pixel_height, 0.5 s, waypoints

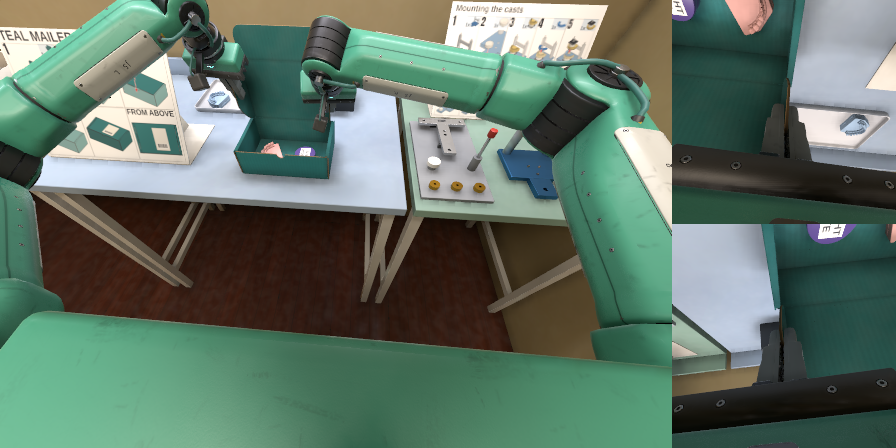R -15 330 579, -1 78 62, -100 0 -1, 2. L -238 309 604, 8 90 43, -98 0 18, 2. Base. Camera 476, 0 82 57, 100 0 0

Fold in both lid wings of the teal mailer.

R325123118550515499498 L238112138549485492498 B500500500
